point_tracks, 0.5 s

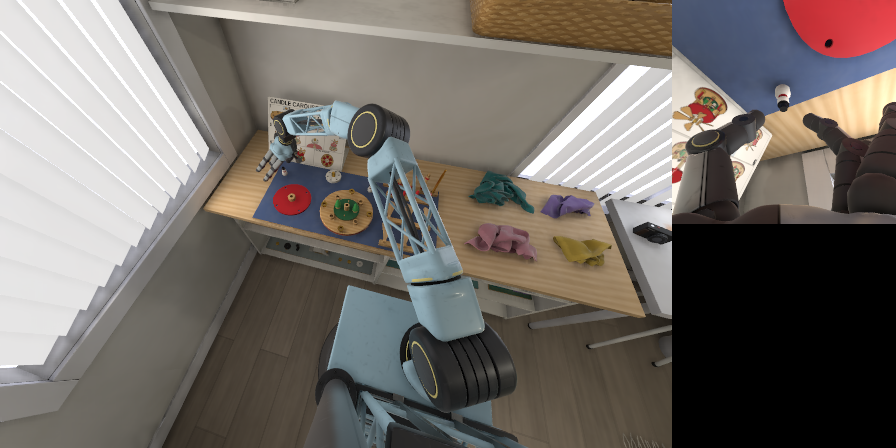R -265 -302 1112, -29 31 91, -69 59 -42, 52, tips 0 -38 176, 30 124 157, 0 37 178, -30 119 162. Base. Camera 899, 0 -51 -86
0: (283.5, 147.4, 1.003)
1: (287.2, 158.8, 1.127)
2: (275.8, 165.7, 1.097)
3: (0.000, -0.038, 0.176)
4: (0.030, 0.124, 0.157)
5: (0.000, 0.037, 0.178)
6: (-0.030, 0.119, 0.162)
base: (0.000, 0.000, 0.000)

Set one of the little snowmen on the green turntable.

0: (285.0, 153.7, 1.035)
1: (287.7, 164.6, 1.156)
2: (278.2, 170.5, 1.131)
3: (0.000, -0.033, 0.176)
5: (0.000, 0.032, 0.178)
6: (-0.030, 0.124, 0.157)
